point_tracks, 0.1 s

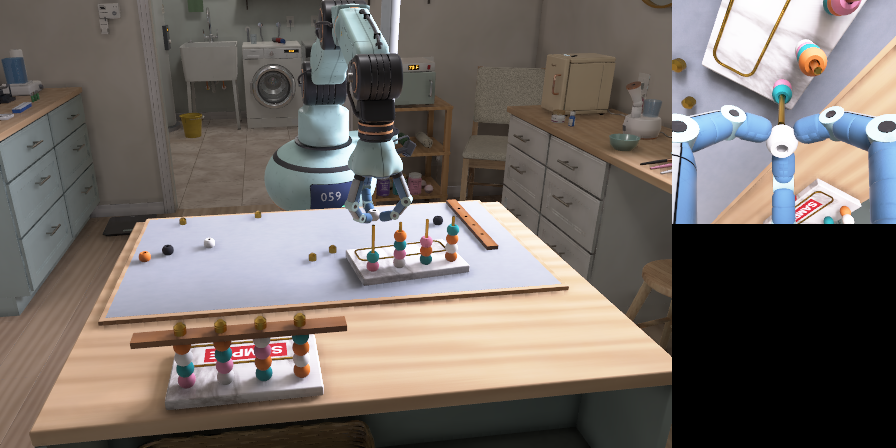R 68 -7 1038, 1 93 38, 24 36 -90, 19, tips 0 -19 132, 15 8 132, -15 8 132. Base. Camera 516, -1 -92 -38
0: (374.2, 153.9, 0.992)
1: (369.9, 215.1, 1.055)
2: (376.4, 222.9, 1.020)
3: (0.000, -0.019, 0.132)
4: (0.015, 0.008, 0.132)
5: (-0.015, 0.008, 0.132)
base: (0.000, 0.000, 0.000)

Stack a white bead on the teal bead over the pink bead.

0: (374.2, 157.8, 0.995)
1: (371.1, 220.0, 1.051)
2: (375.1, 224.9, 1.029)
3: (0.000, -0.018, 0.131)
4: (0.013, 0.007, 0.131)
5: (-0.012, 0.006, 0.130)
